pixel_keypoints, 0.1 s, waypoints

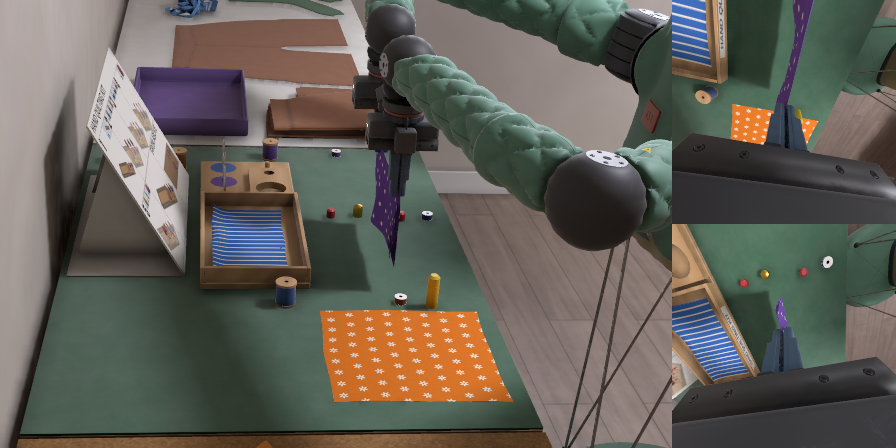R 81 -141 1985, -5 90 42, 99 1 10, 2. L 99 -59 1814, -6 90 43, 99 1 11, 2. Camera 891, 6 -90 -43

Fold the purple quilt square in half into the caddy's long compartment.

R544281500535377501544377500 L561337500561441500550441501
